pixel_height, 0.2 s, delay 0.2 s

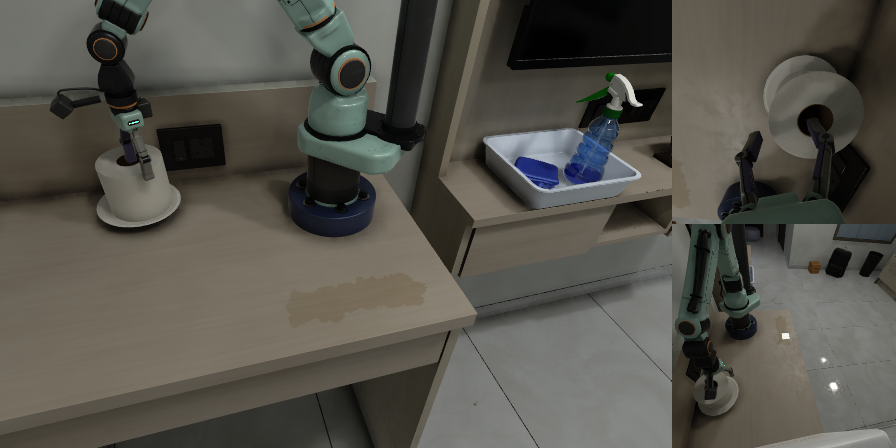R -314 424 657, -1 100 0, -67 -1 74, 58. Camera 546, 4 63 77, 100 -6 0

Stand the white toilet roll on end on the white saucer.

R138136189500500500500
